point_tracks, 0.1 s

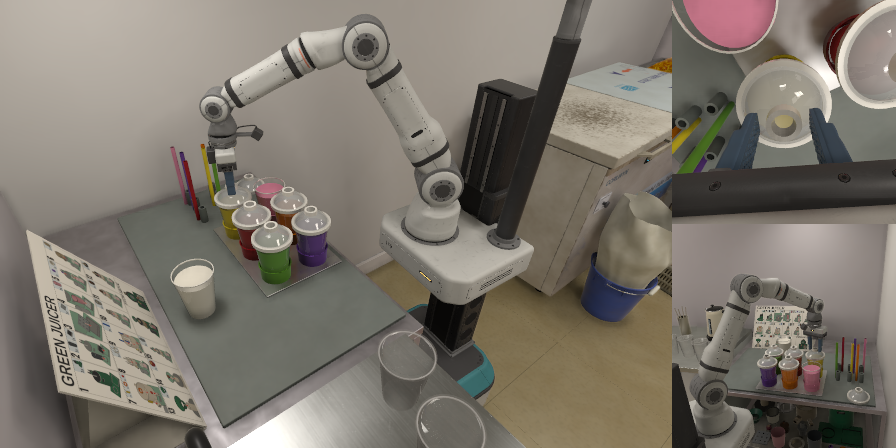R -284 -105 1114, -1 80 60, 25 58 -78, 46. Base. Camera 757, 1 -80 -59
0: (223.1, 143.5, 1.043)
1: (229.3, 178.3, 1.140)
2: (230.5, 190.6, 1.089)
base: (0.000, 0.000, 0.000)

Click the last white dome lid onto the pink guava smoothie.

0: (223.1, 141.1, 1.039)
1: (229.3, 176.2, 1.136)
2: (230.5, 188.4, 1.085)
